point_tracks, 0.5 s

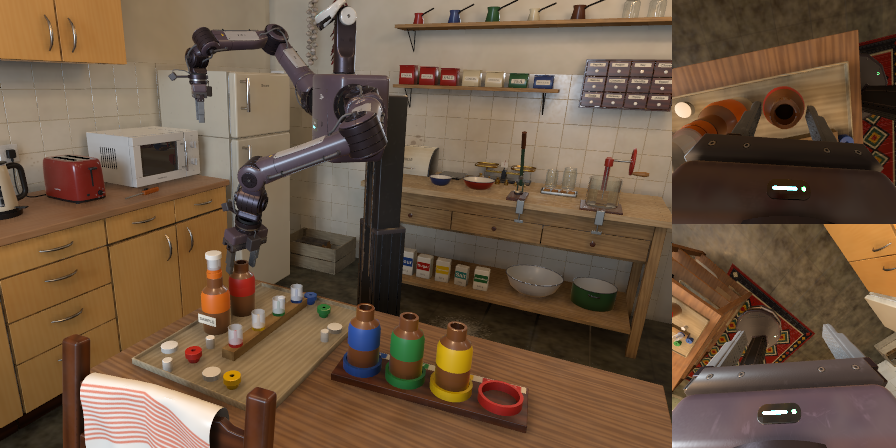R -499 -390 1739, -2 96 29, -33 -29 90, 110. L -262 114 1303, -23 85 48, 70 -20 69, 64. Base. Camera 646, 3 -96 -29
0: (197.5, 83.0, 1.704)
1: (200.9, 118.5, 1.680)
2: (198.2, 115.6, 1.797)
10: (246.1, 227.7, 1.246)
11: (252.5, 260.6, 1.332)
12: (227.1, 268.5, 1.274)
base: (0.000, 0.000, 0.000)

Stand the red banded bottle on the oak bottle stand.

0: (197.5, 83.0, 1.704)
1: (200.9, 118.5, 1.681)
2: (198.2, 115.6, 1.797)
10: (246.1, 228.5, 1.246)
11: (247.8, 262.8, 1.321)
12: (232.1, 267.7, 1.286)
